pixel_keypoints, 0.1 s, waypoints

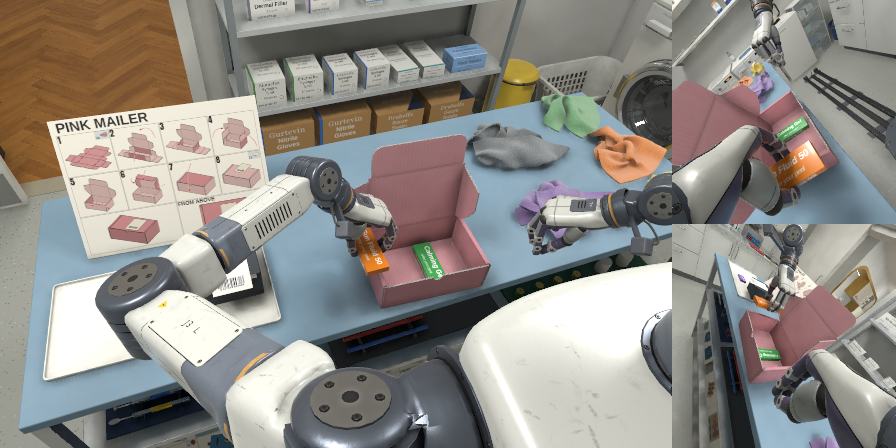R 391 45 905, -17 61 77, -89 -43 15, 0, tips 15 41 124, 24 50 125, 6 50 125, -10 41 60, -22 40 55. L 64 46 924, -2 68 73, -95 22 -23, 40, tips 15 -19 124, 23 -74 125, 7 -74 125, -10 -43 56, -22 -42 51. Base. Camera 833, 1 -68 -74

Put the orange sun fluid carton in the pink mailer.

R736473501708538500696529501t501503499i500498499m500498499r500500499l501500500 L574462534556530533578523528t501486498i499507499m500506498r500500500l501501501 B500500500
